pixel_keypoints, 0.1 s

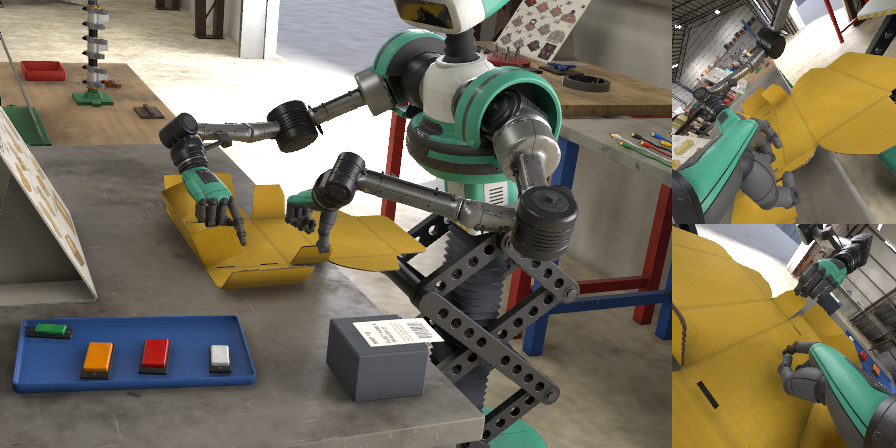R -233 23 1903, -2 96 26, 68 21 -70, 0, tips 33 78 95, 29 109 122, 5 40 64, -10 38 58, -22 37 55. L -43 34 1774, -18 86 48, 36 51 -78, 24, tips 18 -20 105, 17 -74 108, 6 -44 75, -10 -40 66, -21 -39 60. Base. Camera 688, 9 -94 -34

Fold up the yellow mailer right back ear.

R382441501377525503383530503t500501500i497488503m500500501r500500500l500500500 L482438511474529514468512511t500497499i500499500m500500500r500500500l500500499 B500500500
